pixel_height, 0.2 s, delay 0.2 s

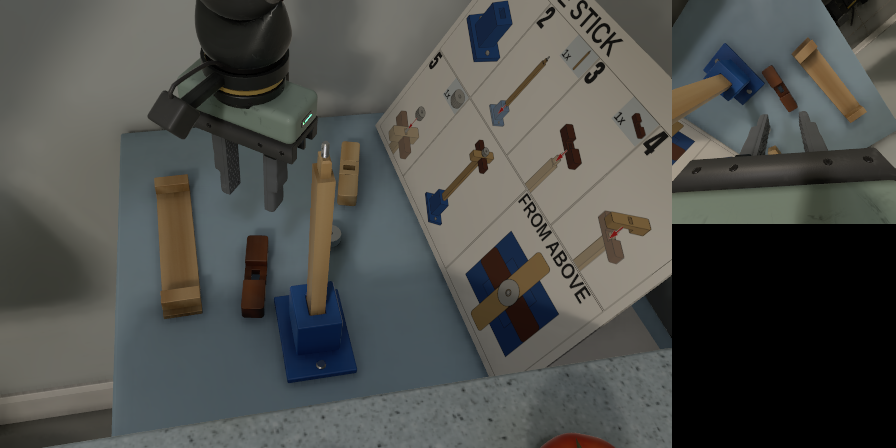R -55 442 437, 0 100 0, -90 0 44, 37. Camera 574, 4 75 67, 100 -6 0

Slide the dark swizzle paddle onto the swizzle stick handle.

R253210090500467500509
